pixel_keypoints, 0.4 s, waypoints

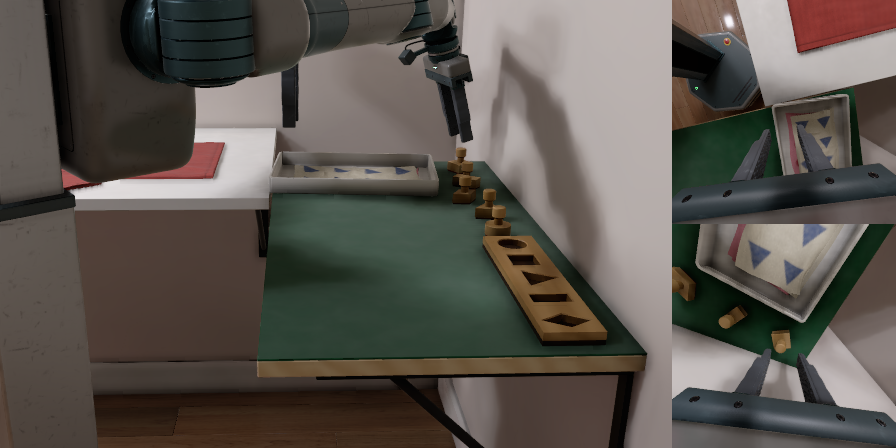R 262 -193 1704, 25 88 41, -30 -33 90, 48. L -87 -202 1538, -1 94 33, 4 -33 94, 48. Base. Camera 466, 1 -94 -33

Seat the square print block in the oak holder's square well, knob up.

R610313503629398503615386503 L452243500455333500451343500 B500500500
